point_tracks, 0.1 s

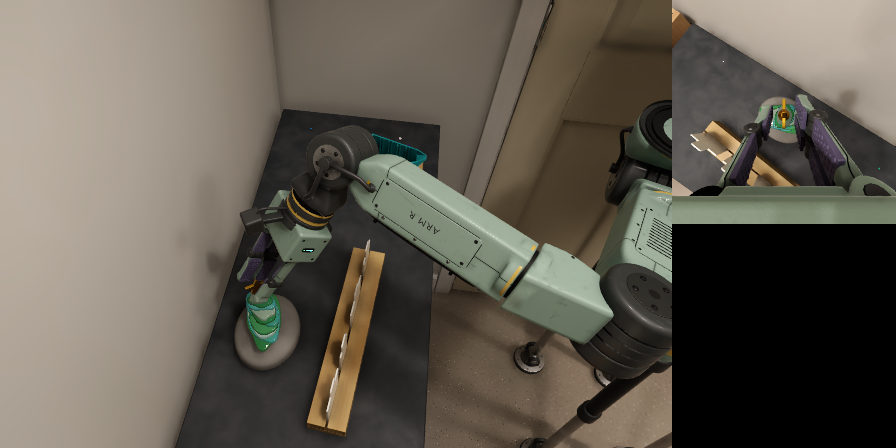R -112 85 771, -49 68 55, -40 -73 55, 28. Camera 840, 0 -60 -80
0: (295.4, 225.6, 0.705)
1: (264.1, 294.1, 0.757)
2: (253.6, 268.1, 0.784)

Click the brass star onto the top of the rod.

0: (298.5, 221.2, 0.700)
1: (270.4, 299.5, 0.744)
2: (252.8, 256.1, 0.788)
